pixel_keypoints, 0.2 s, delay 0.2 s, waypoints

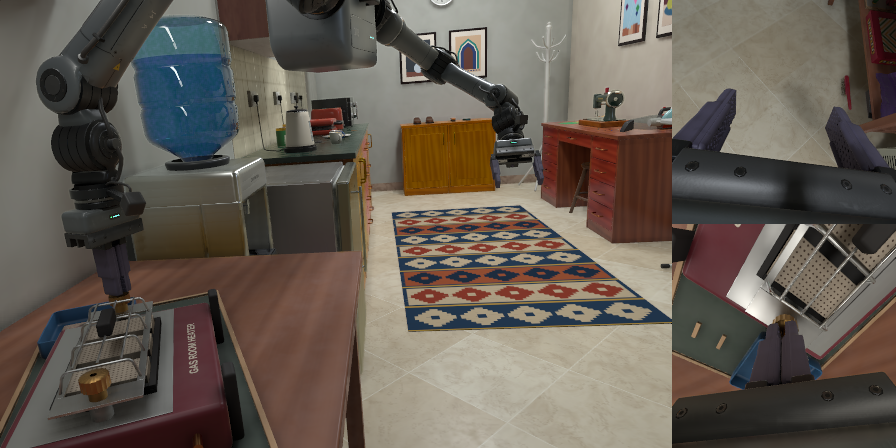R -329 92 712, 8 96 25, -42 26 -87, 6. L 477 -115 1234, -5 84 -54, -98 6 18, 94. Base. Camera 378, -8 -96 -25

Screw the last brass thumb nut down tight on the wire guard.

R267478501284588506281598497 L674381500 B500500500
